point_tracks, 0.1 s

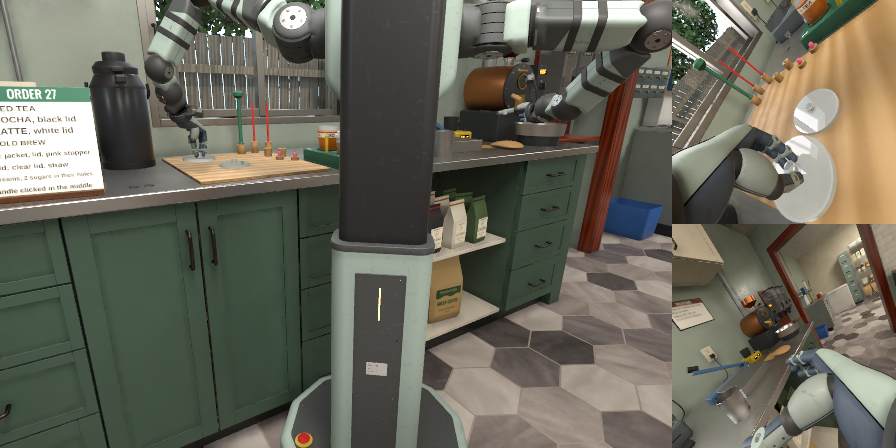R 539 -343 1215, -53 -9 85, 84 -16 51, 81, tips 13 -16 101, 18 94 102, 3 95 103, -11 95 99. L -418 -217 1205, 0 95 31, -20 30 -93, 10, tips 13 -26 104, 20 -49 105, 5 -50 105, -8 -34 51. Base. Camera 1131, 1 -95 -30
0: (548.3, 105.3, 1.114)
1: (499.7, 112.0, 1.190)
2: (519.9, 111.5, 1.241)
3: (0.013, -0.016, 0.101)
4: (0.018, 0.094, 0.102)
5: (0.003, 0.095, 0.103)
6: (-0.011, 0.095, 0.099)
10: (193.9, 111.1, 1.168)
11: (195.4, 152.6, 1.191)
12: (200.6, 151.3, 1.219)
13: (0.013, -0.026, 0.104)
14: (0.020, -0.049, 0.105)
15: (0.005, -0.050, 0.105)
16: (-0.008, -0.034, 0.051)
base: (0.000, 0.000, 0.000)

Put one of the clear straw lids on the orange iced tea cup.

0: (548.3, 105.3, 1.114)
1: (499.7, 112.0, 1.190)
2: (519.8, 111.5, 1.241)
3: (0.013, -0.015, 0.101)
4: (0.018, 0.095, 0.101)
10: (193.6, 110.2, 1.167)
11: (196.0, 151.5, 1.195)
12: (199.5, 150.7, 1.213)
13: (0.014, -0.037, 0.101)
14: (0.019, -0.044, 0.104)
15: (0.005, -0.045, 0.103)
16: (-0.008, -0.034, 0.050)
